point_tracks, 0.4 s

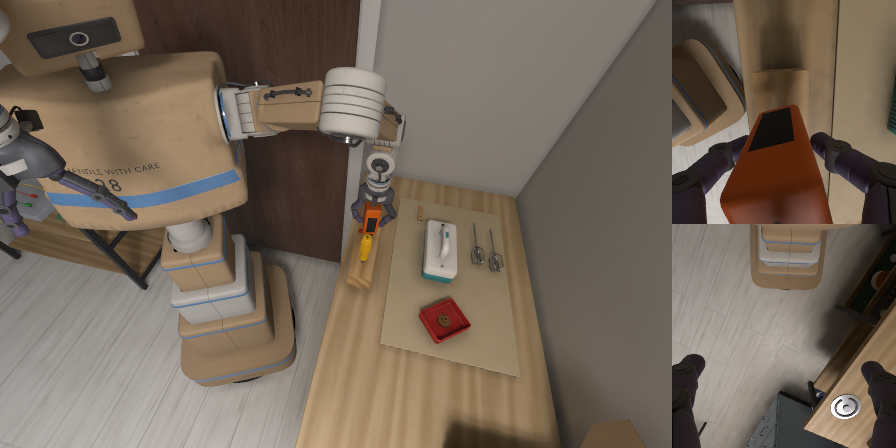R -393 -5 459, -3 62 78, 97 -16 16, 126, tips 0 -74 146, 0 74 147. L 101 -9 876, -2 61 79, 97 19 -12, 44, tips 0 30 145, 0 -31 146. Base. Camera 838, 3 -62 -78
0: (9.5, 156.3, 0.365)
1: (18.5, 227.3, 0.447)
2: (126.5, 212.3, 0.470)
3: (0.000, -0.074, 0.146)
4: (0.000, 0.074, 0.147)
10: (375.6, 190.8, 0.781)
11: (381.3, 222.1, 0.872)
12: (359.2, 217.8, 0.880)
13: (0.000, 0.030, 0.145)
14: (0.000, -0.031, 0.146)
base: (0.000, 0.000, 0.000)

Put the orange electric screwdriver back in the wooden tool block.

0: (9.3, 156.3, 0.365)
1: (18.3, 227.2, 0.447)
2: (126.3, 212.3, 0.470)
10: (376.1, 186.4, 0.768)
11: (384.6, 219.2, 0.858)
12: (356.8, 213.8, 0.868)
13: (0.000, 0.039, 0.147)
14: (0.000, -0.038, 0.147)
